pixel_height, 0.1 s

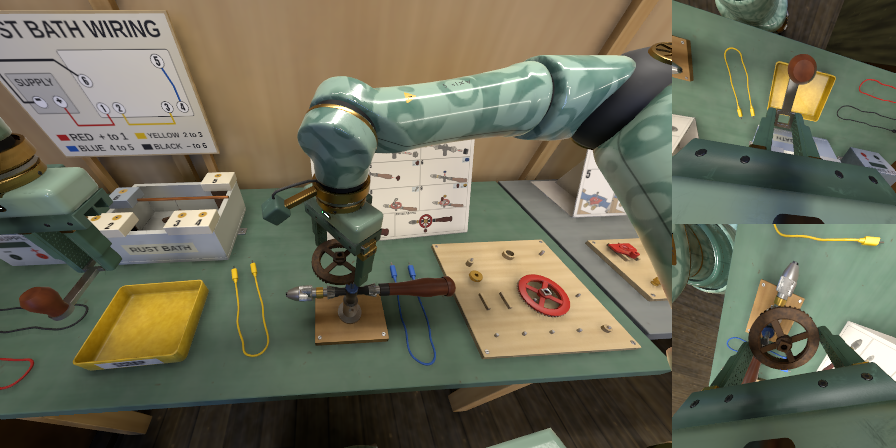R 6 304 237, 0 100 0, -63 0 77, 91. L -310 242 183, 0 100 -1, -100 0 -9, 23. Base. Head -12 44. Camera 476, 0 70 72, 100 0 0

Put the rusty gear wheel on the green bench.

R314241164500504500490 L094259234500500500491 B500500500 E501500
